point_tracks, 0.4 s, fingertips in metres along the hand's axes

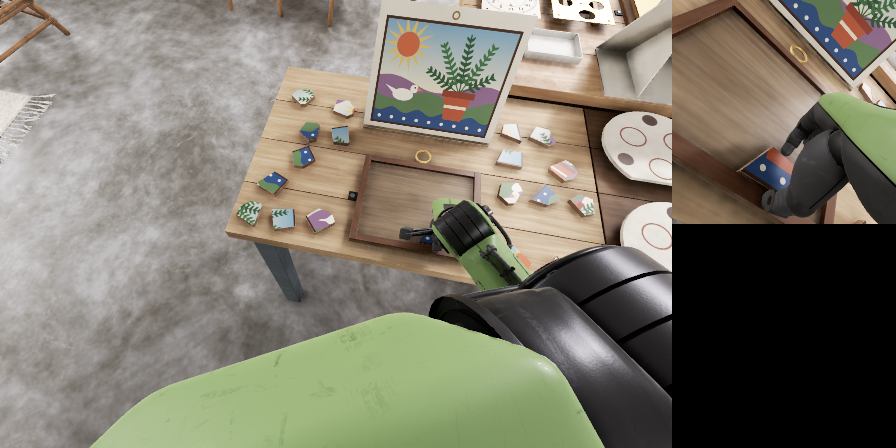R 219 25 711, 11 54 83, 21 -83 52, 28, tips 15 17 125, 15 76 126, 7 44 71, -10 40 64. Base. Head -17 64. Camera 683, 0 -43 -90
0: (445.3, 201.2, 0.612)
1: (435.4, 243.8, 0.699)
2: (436.6, 225.2, 0.724)
3 thumb: (0.015, 0.017, 0.125)
4 index: (0.015, 0.076, 0.126)
5 middle: (0.007, 0.044, 0.071)
6 ring: (-0.010, 0.040, 0.064)
base: (0.000, 0.000, 0.000)
head: (-0.302, 1.121)

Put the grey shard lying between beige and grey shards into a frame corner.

0: (446.5, 198.9, 0.604)
1: (436.8, 242.4, 0.691)
2: (438.1, 223.4, 0.716)
5 middle: (0.007, 0.044, 0.074)
6 ring: (-0.010, 0.040, 0.065)
base: (0.000, 0.000, -0.001)
head: (-0.303, 1.121)
